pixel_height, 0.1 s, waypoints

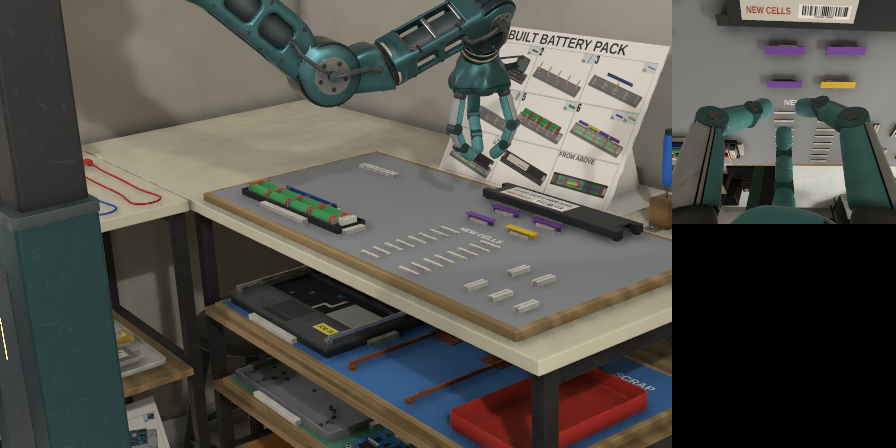R 201 456 1689, 0 100 1, 8 0 -100, 28, tips 0 -22 152, 19 11 152, -19 11 152. Base. Camera 594, -2 32 95, 100 6 0

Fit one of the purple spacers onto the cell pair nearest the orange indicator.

R480171099500500500499i500500500m500500500 B500500500
